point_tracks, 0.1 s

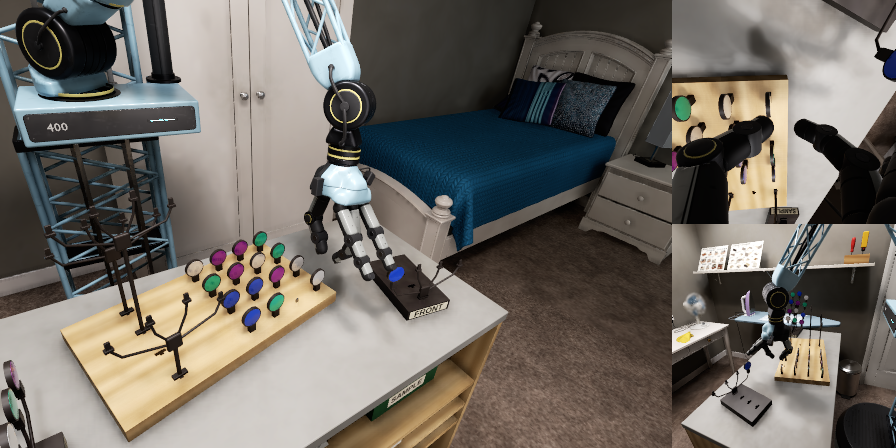R -11 49 772, -13 92 36, 70 34 -62, 22, tips 0 -23 176, 30 125 157, 0 21 178, -30 123 159. Base. Camera 573, 9 -86 -51
0: (337.5, 190.4, 0.729)
1: (322.2, 243.7, 0.785)
2: (336.7, 251.7, 0.759)
3: (0.000, -0.023, 0.176)
4: (0.030, 0.125, 0.157)
5: (0.000, 0.021, 0.178)
6: (-0.030, 0.123, 0.159)
base: (0.000, 0.000, 0.000)

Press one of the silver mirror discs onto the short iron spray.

0: (326.0, 202.9, 0.748)
1: (311.9, 254.4, 0.804)
2: (326.7, 262.2, 0.779)
5: (0.000, 0.022, 0.178)
6: (-0.030, 0.125, 0.156)
